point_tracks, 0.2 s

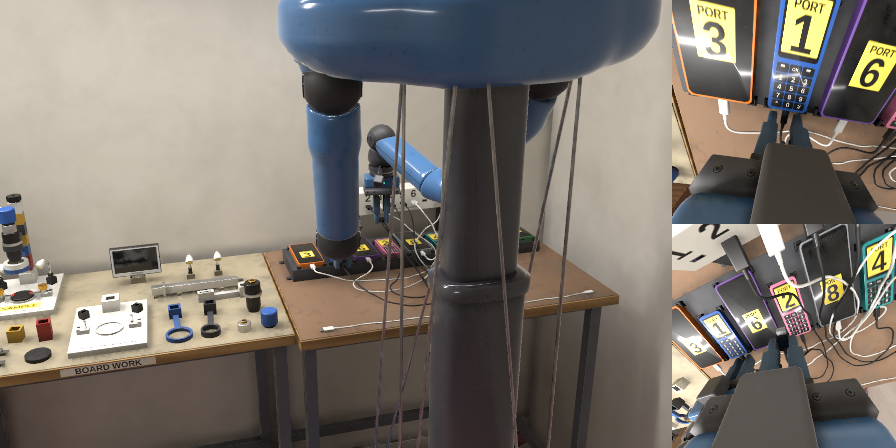R 125 -17 1947, 2 94 34, 100 -4 4, 15. L 17 103 1894, 3 94 35, 97 -11 22, 21. Base. Camera 1608, -3 -94 -34
0: (380.3, 174.8, 1.906)
1: (374.1, 217.0, 1.947)
2: (386.7, 216.5, 1.948)
10: (340.3, 219.4, 1.853)
11: (348.6, 260.5, 1.899)
12: (333.9, 262.3, 1.890)
base: (0.000, 0.000, 0.000)

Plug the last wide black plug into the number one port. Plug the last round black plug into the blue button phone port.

0: (380.2, 174.9, 1.907)
1: (376.7, 216.9, 1.947)
2: (383.9, 216.7, 1.948)
10: (340.1, 219.4, 1.853)
11: (348.6, 260.5, 1.899)
12: (333.8, 262.4, 1.890)
